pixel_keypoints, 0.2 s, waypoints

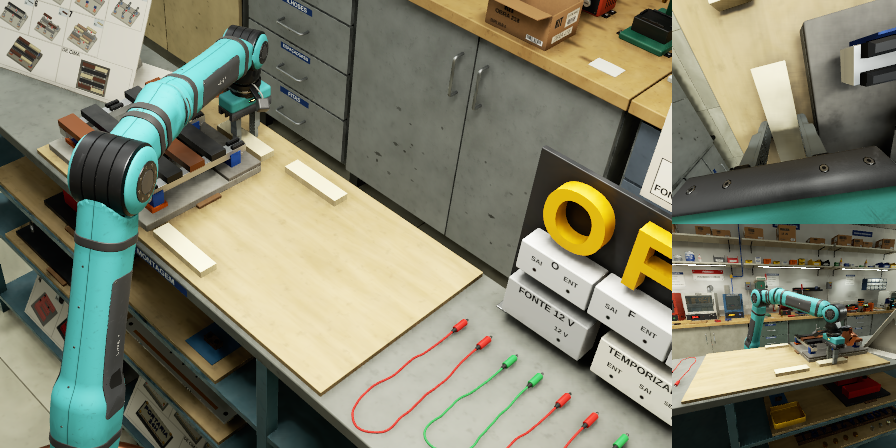R -202 -197 2063, -5 75 66, -72 43 -55, 37. Camera 2119, 5 -75 -66

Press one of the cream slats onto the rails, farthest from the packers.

R409298500413364495405369505
